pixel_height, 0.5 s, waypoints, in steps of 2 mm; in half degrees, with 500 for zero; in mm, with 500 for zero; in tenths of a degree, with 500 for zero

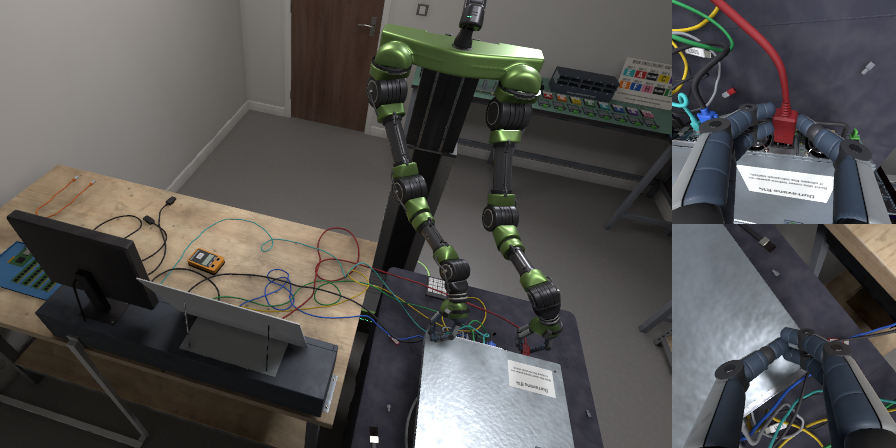R 431 1152 648, -40 82 -41, -71 0 70, 0, tips 0 -4 144, 12 5 146, -12 5 144. L 753 1179 643, -17 98 -11, 92 11 -37, 20, tips 0 20 144, 12 -17 146, -12 -17 146. Base. Camera 2107, 6 70 71, 100 -8 0

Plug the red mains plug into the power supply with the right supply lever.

R433339470500500500500t500500500i500500499m500499502 L524347462501500500485t500470485i500526488m500525489 B500500500
